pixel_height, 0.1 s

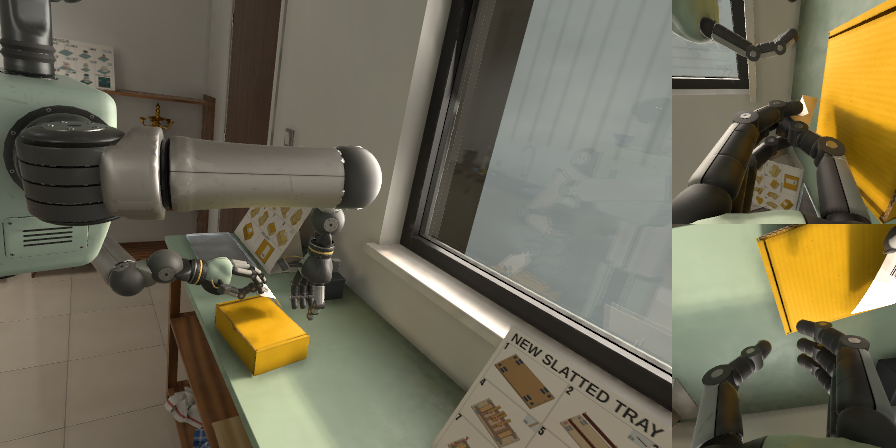R 8 512 888, -7 100 1, -44 -4 90, 29, tips 0 -24 145, 23 23 146, 0 23 147, -23 23 146. L -123 496 950, 85 27 44, -24 96 -13, 0, tips 0 2 143, 23 11 140, 0 -8 149, -23 6 140. Base. Camera 669, 5 31 95, 99 -15 0

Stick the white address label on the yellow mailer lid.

R304306157500500501501t500500500i500500500m500499500r500500500 L257290157t500488494i500500500m500532481r500500500 B500500500
